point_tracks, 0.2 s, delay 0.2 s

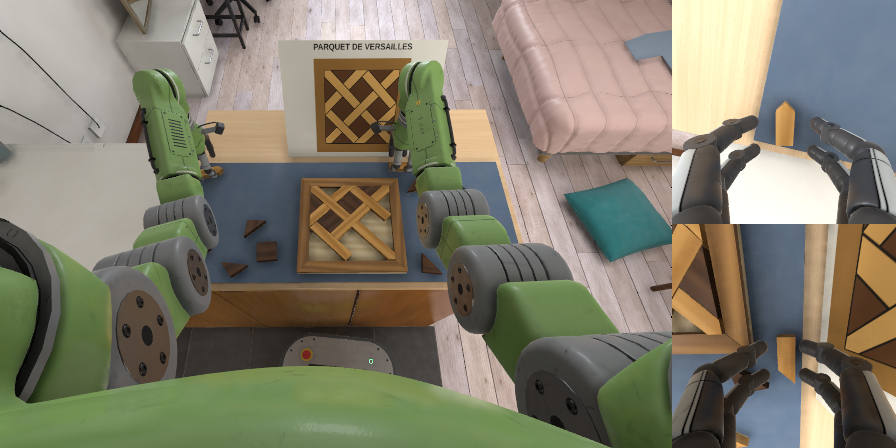R 175 -178 859, 0 45 90, 0 -90 45, 34, tips 19 -25 146, 18 25 147, -18 25 146, -18 -25 146. L -360 -163 855, 0 43 90, 24 88 -42, 57, tips 18 37 147, 18 -37 147, -18 -36 147, -18 36 147. Base. Head 5 64. Camera 755, 0 -43 -90
0: (406.9, 128.2, 0.752)
1: (398.9, 167.2, 0.847)
2: (397.1, 151.5, 0.871)
3: (0.019, -0.025, 0.146)
4: (0.018, 0.025, 0.147)
5: (-0.018, 0.025, 0.146)
6: (-0.018, -0.025, 0.146)
10: (186.5, 134.4, 0.746)
11: (206.1, 175.6, 0.839)
12: (204.3, 153.4, 0.871)
13: (0.018, 0.037, 0.147)
14: (0.018, -0.037, 0.147)
15: (-0.018, -0.036, 0.147)
16: (-0.018, 0.036, 0.147)
base: (0.000, 0.000, 0.000)
head: (0.095, 1.122)

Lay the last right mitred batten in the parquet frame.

0: (407.6, 128.4, 0.753)
1: (399.5, 166.9, 0.850)
2: (397.7, 151.2, 0.873)
6: (-0.018, -0.026, 0.146)
10: (186.3, 134.5, 0.746)
11: (206.0, 175.8, 0.838)
12: (204.2, 153.3, 0.871)
15: (-0.018, -0.037, 0.147)
16: (-0.018, 0.037, 0.147)
